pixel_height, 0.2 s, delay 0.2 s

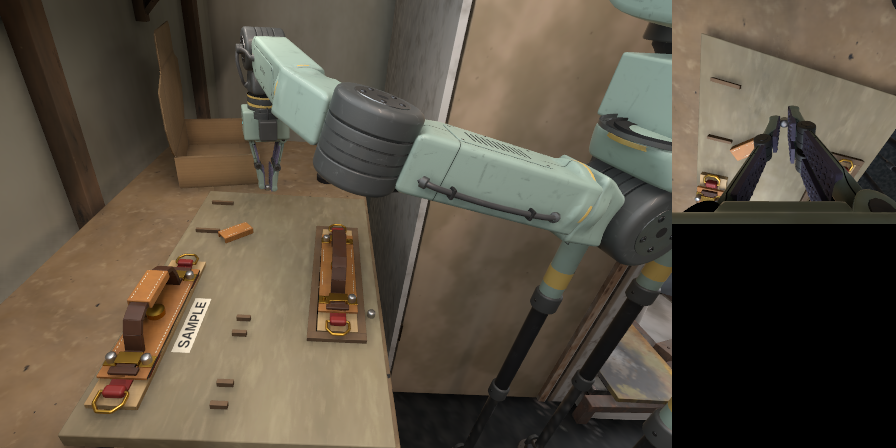R -121 341 695, -1 100 0, 96 1 27, 9. Base. Camera 436, 3 53 84, 100 -6 0

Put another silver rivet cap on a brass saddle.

R301185113500530499491
